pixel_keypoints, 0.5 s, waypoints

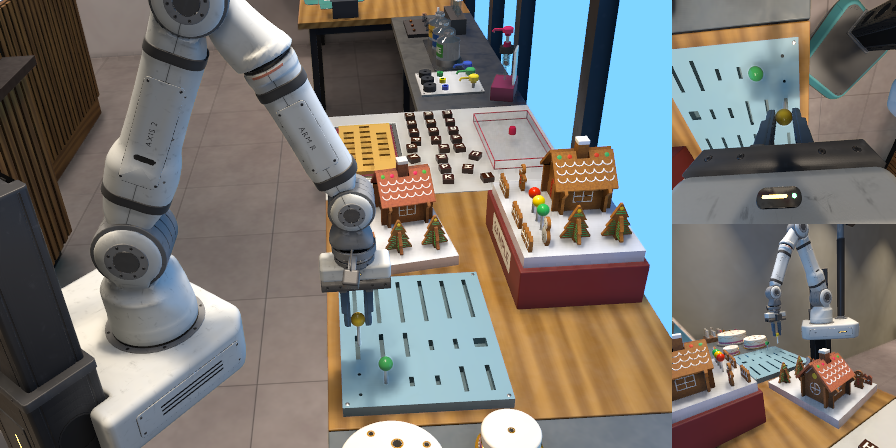R 36 156 1189, 6 84 54, -100 6 1, 23. Base. Camera 874, -6 -84 -54

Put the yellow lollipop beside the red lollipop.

R522424613534507608515509606 B500500500
